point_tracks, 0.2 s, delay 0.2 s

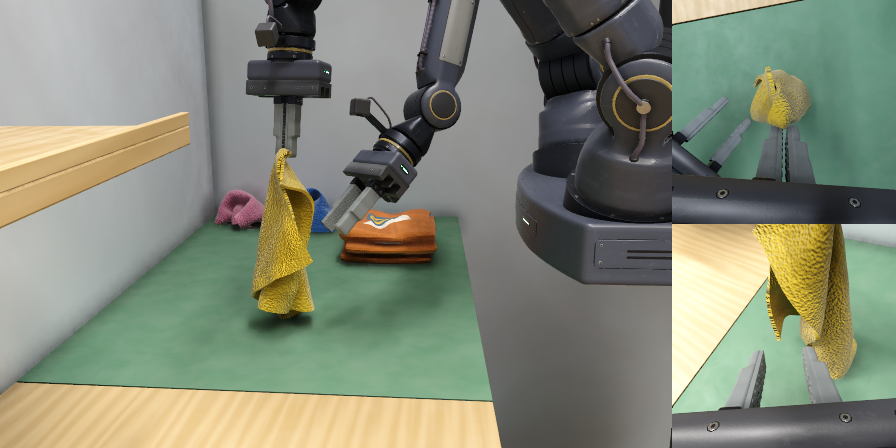R 3 -1 1003, -62 76 -20, -44 -12 89, 34. L -70 -106 998, -5 99 9, -93 -8 37, 3. Base. Camera 1192, -2 -97 -25
0: (388.6, 159.5, 1.028)
1: (345.7, 224.4, 0.979)
2: (328.8, 219.7, 1.027)
10: (288.7, 61.4, 0.987)
11: (278.0, 147.6, 1.002)
12: (292.6, 148.3, 0.994)
base: (0.000, 0.000, 0.000)

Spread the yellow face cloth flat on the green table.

0: (391.8, 168.7, 1.020)
1: (340.5, 228.6, 0.973)
2: (327.9, 225.0, 1.020)
10: (288.9, 61.3, 0.987)
11: (279.0, 147.6, 1.002)
12: (291.8, 148.1, 0.994)
